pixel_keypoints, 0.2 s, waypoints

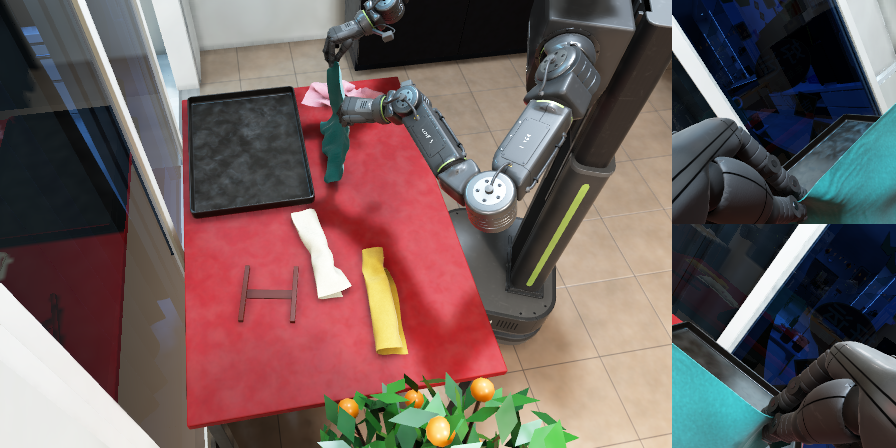R -10 -430 1452, -33 69 65, -91 -6 -41, 0, tips 13 35 106, 21 42 106, 7 41 106, -8 36 47, -18 35 43. L 25 -254 1324, -30 26 92, 92 34 20, 0, tips 12 -32 106, 20 -39 104, 7 -39 106, -9 -36 47, -18 -35 43. Base. Camera 1161, 1 -59 -81

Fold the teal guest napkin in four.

R517205510508268512498265510t501519494i497492497m498492496r500499500l501499501 L534317513521354512514349512t502483493i498505498m498507496r500500500l500500500 B500500500
